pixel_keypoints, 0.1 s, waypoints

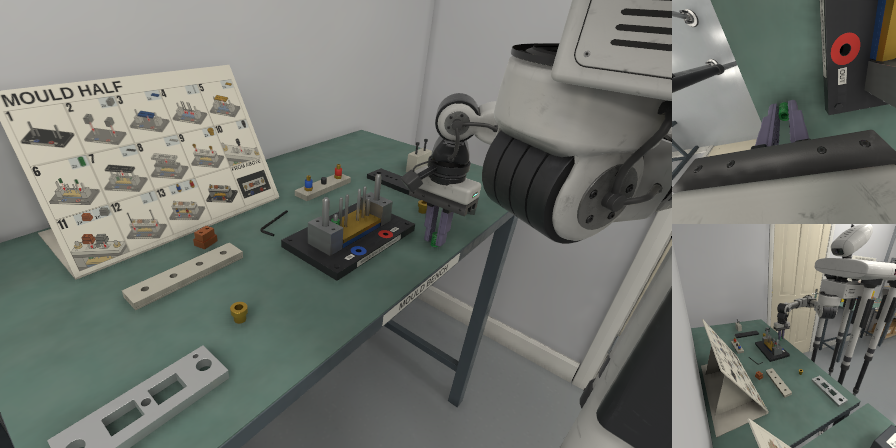R 186 23 757, -3 86 50, -73 -36 57, 14. Base. Camera 418, 4 -86 -51

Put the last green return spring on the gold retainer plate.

R606402481601497487591491477 B500500500
